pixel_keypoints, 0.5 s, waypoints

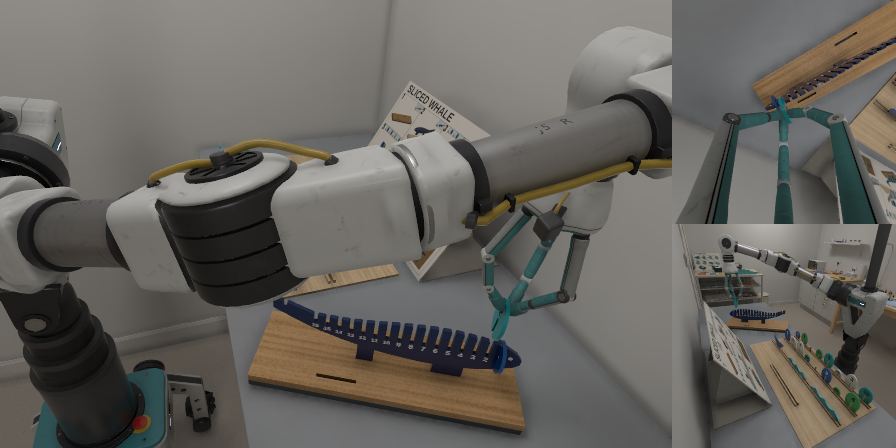R 227 104 543, -12 80 59, -36 -59 72, 1, tips 0 -5 199, 8 6 200, -5 2 199. Base. Camera 1429, 5 -81 -59

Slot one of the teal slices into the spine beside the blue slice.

R701533530674648522660626529t500511496i481489492m516492493
